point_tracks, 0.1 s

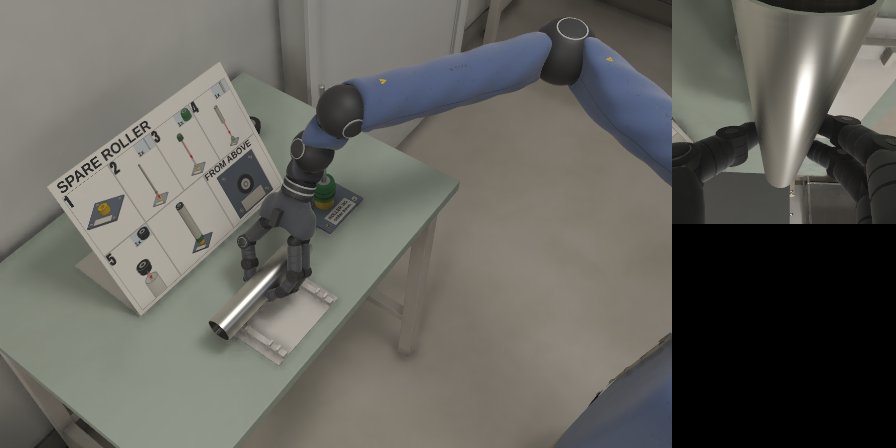R -133 105 1343, -35 88 31, 81 45 -38, 41, tips 0 -32 176, 15 31 178, -15 33 178. Base. Camera 1170, 0 -63 -77
0: (284.6, 222.5, 1.306)
1: (250.9, 271.8, 1.355)
2: (276.2, 287.7, 1.332)
3: (0.000, -0.032, 0.176)
4: (0.015, 0.031, 0.178)
5: (-0.015, 0.033, 0.178)
base: (0.000, 0.000, 0.000)

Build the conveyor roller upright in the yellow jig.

0: (284.7, 205.3, 1.270)
1: (253.0, 257.8, 1.318)
2: (272.9, 270.1, 1.302)
3: (0.000, -0.001, 0.164)
4: (0.015, 0.008, 0.171)
5: (-0.015, 0.008, 0.170)
